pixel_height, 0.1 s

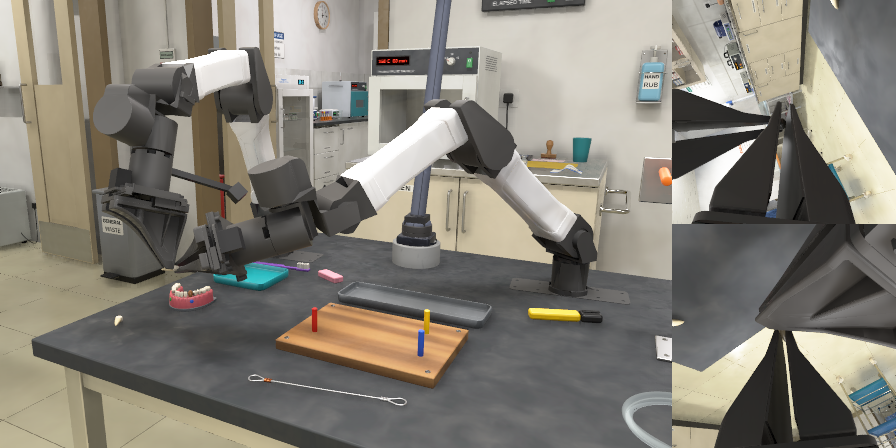R -235 230 746, -8 92 -38, 64 -24 -73, 4. L -220 243 757, -96 28 -2, 27 88 -39, 6. Camera 348, 0 23 97, 100 0 0

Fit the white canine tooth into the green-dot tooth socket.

R168260118500500500527 L181266105500500500497
